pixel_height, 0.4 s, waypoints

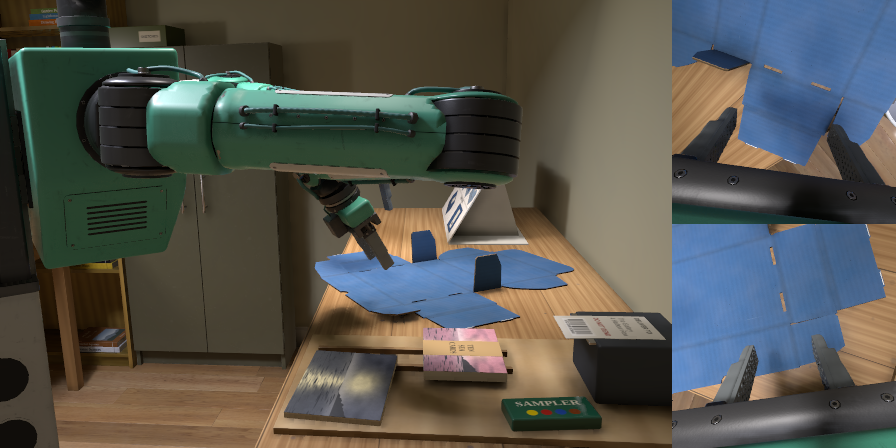R 64 295 1072, 47 86 20, 35 2 -94, 55. L 62 270 1337, 21 97 7, -83 22 -51, 92. Base. Camera 392, -1 21 98, 100 3 0

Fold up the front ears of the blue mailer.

R388264084497494528520 L355217112482445511500 B500500500
